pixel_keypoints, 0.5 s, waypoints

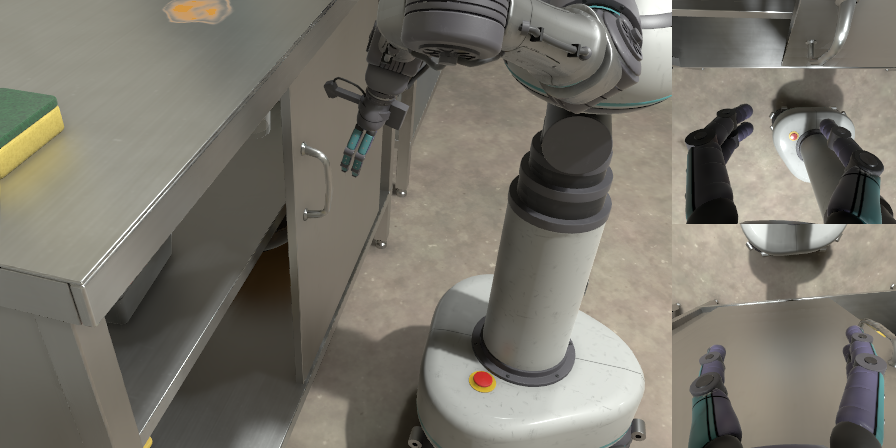R 105 -266 1042, 0 79 61, -29 58 -76, 83, tips 0 -50 96, 8 49 97, -8 49 97. L 30 -90 898, -24 68 69, 37 -59 72, 49, tips 0 32 96, 8 -28 97, -8 -28 97. Camera 1206, 0 -79 -61

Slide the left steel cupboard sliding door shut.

R571133500 L556376562519424559498460569t500496499i500502500m500502500
